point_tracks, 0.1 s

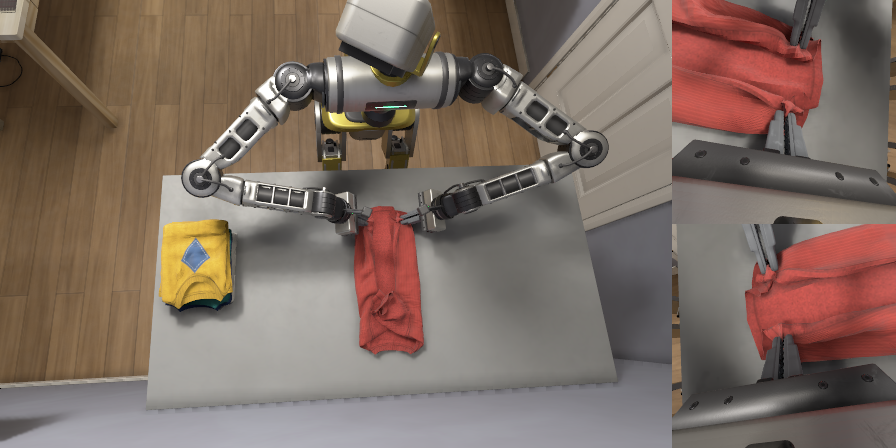R 80 -8 1127, 54 19 82, 5 97 -26, 3. L 206 -12 1134, -61 24 76, -5 -96 26, 4. Base. Camera 1902, 4 -26 -96
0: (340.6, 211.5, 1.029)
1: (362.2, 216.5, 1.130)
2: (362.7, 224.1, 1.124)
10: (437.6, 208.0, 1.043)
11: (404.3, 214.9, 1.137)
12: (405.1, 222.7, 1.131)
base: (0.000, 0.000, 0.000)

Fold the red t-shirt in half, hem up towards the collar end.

0: (340.7, 211.9, 1.029)
1: (362.1, 217.1, 1.131)
2: (362.6, 224.3, 1.125)
10: (437.5, 208.6, 1.044)
11: (404.4, 215.8, 1.138)
12: (405.1, 223.1, 1.132)
